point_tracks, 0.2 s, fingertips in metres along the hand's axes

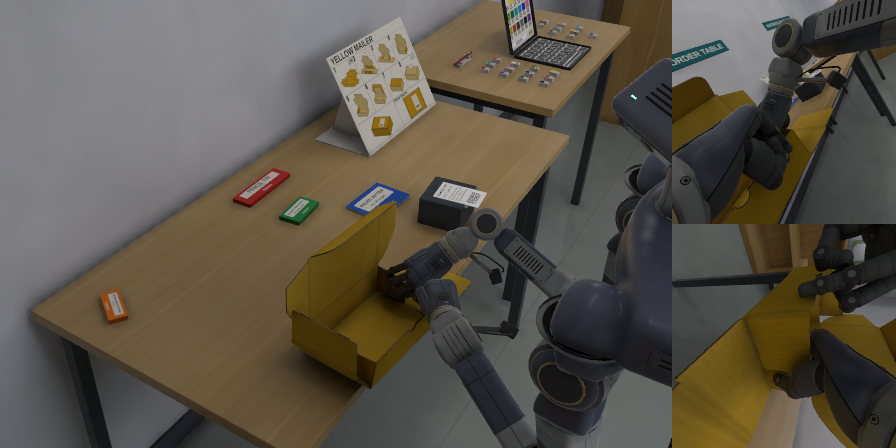R 132 143 1575, -61 37 71, -53 48 -70, 0, tips 16 38 124, 21 51 126, 4 51 126, -13 50 121, -28 50 109. L 205 170 1474, -5 37 93, 5 93 -37, 0, tips 21 -44 80, 17 -47 124, 6 -44 75, -10 -40 66, -22 -39 59. Base. Camera 1040, 1 -82 -57
0: (436.3, 272.0, 1.490)
1: (399.0, 287.5, 1.582)
2: (394.5, 292.6, 1.568)
3 thumb: (0.016, 0.038, 0.124)
4 index: (0.021, 0.051, 0.126)
5 middle: (0.004, 0.051, 0.126)
6 ring: (-0.013, 0.050, 0.121)
7 little: (-0.028, 0.050, 0.109)
10: (449.1, 291.2, 1.362)
11: (438.2, 313.1, 1.470)
12: (437.2, 303.3, 1.477)
13 thumb: (0.021, -0.044, 0.080)
14 index: (0.017, -0.047, 0.124)
15 middle: (0.006, -0.044, 0.075)
16 ring: (-0.010, -0.040, 0.066)
17 little: (-0.022, -0.039, 0.059)
base: (0.000, 0.000, 0.000)

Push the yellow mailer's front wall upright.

0: (439.5, 277.8, 1.492)
1: (399.2, 288.7, 1.583)
2: (394.8, 293.7, 1.569)
3 thumb: (0.019, 0.050, 0.120)
4 index: (0.020, 0.044, 0.123)
5 middle: (0.005, 0.049, 0.125)
6 ring: (-0.012, 0.050, 0.121)
7 little: (-0.027, 0.049, 0.109)
10: (449.1, 291.2, 1.362)
11: (438.1, 313.0, 1.470)
12: (437.1, 303.2, 1.477)
14 index: (0.017, -0.051, 0.125)
15 middle: (0.006, -0.043, 0.074)
